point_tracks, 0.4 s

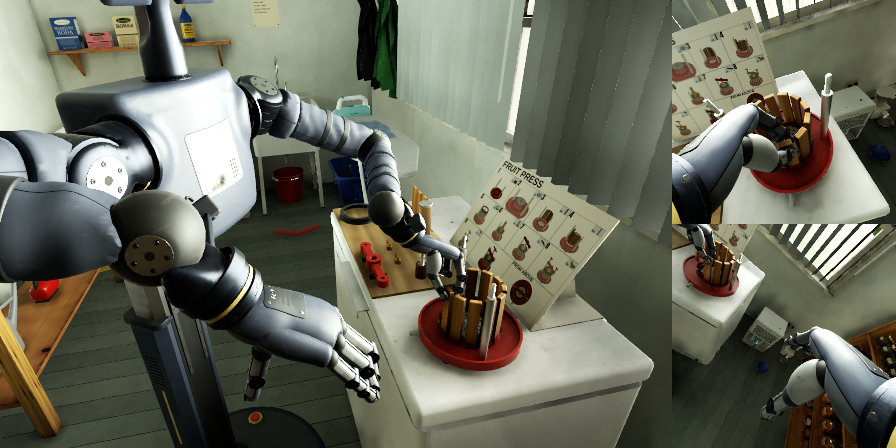R -28 165 425, 4 89 46, 99 -11 12, 96, tips 15 -12 123, 21 106 124, 4 106 125, -13 107 122, -28 104 102. L 233 144 841, 15 98 9, -96 17 -22, 5, tips 15 -37 124, 23 -57 126, 7 -57 125, -10 -43 56, -22 -41 51. Base. Camera 667, -5 -89 -46
0: (298.1, 287.3, 0.370)
1: (251.7, 389.3, 0.419)
2: (362.1, 372.1, 0.432)
3: (0.015, -0.012, 0.123)
4: (0.021, 0.106, 0.124)
5: (0.004, 0.106, 0.125)
6: (-0.013, 0.107, 0.122)
7: (-0.028, 0.104, 0.102)
10: (440.4, 235.9, 0.830)
11: (442.4, 294.1, 0.838)
12: (453.4, 291.6, 0.844)
13: (0.015, -0.037, 0.124)
14: (0.023, -0.057, 0.126)
15: (0.007, -0.057, 0.125)
16: (-0.010, -0.043, 0.056)
17: (-0.022, -0.041, 0.051)
base: (0.000, 0.000, 0.000)

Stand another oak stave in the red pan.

0: (298.0, 287.1, 0.370)
1: (251.6, 389.1, 0.419)
2: (362.0, 371.9, 0.432)
10: (440.5, 236.5, 0.830)
11: (442.2, 294.8, 0.839)
12: (453.8, 292.1, 0.844)
13: (0.015, -0.035, 0.124)
14: (0.024, -0.058, 0.126)
15: (0.007, -0.058, 0.125)
16: (-0.010, -0.044, 0.055)
17: (-0.021, -0.041, 0.051)
